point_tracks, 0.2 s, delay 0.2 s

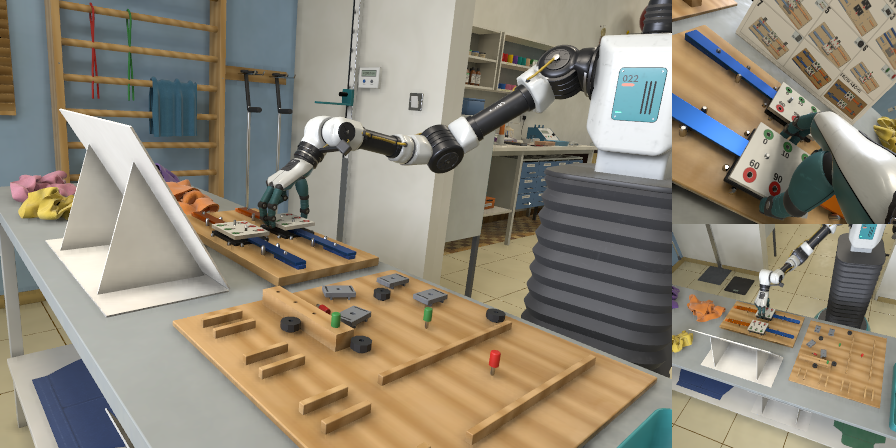R -111 -10 1113, -6 97 22, -77 10 -63, 75, tips 15 1 124, 25 91 125, 6 91 125, -10 43 56, -22 42 51. Base. Camera 315, 7 -97 -24
0: (287.7, 165.4, 1.087)
1: (302.8, 216.5, 1.143)
2: (267.9, 220.4, 1.083)
3: (0.015, 0.001, 0.124)
4: (0.025, 0.091, 0.125)
5: (0.006, 0.091, 0.125)
6: (-0.010, 0.043, 0.056)
7: (-0.022, 0.042, 0.051)
base: (0.000, 0.000, 0.000)

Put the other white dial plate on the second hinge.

0: (289.3, 163.9, 1.088)
1: (300.7, 215.7, 1.138)
2: (271.3, 218.1, 1.087)
3: (0.014, 0.018, 0.125)
4: (0.025, 0.083, 0.126)
5: (0.006, 0.082, 0.124)
7: (-0.021, 0.042, 0.051)
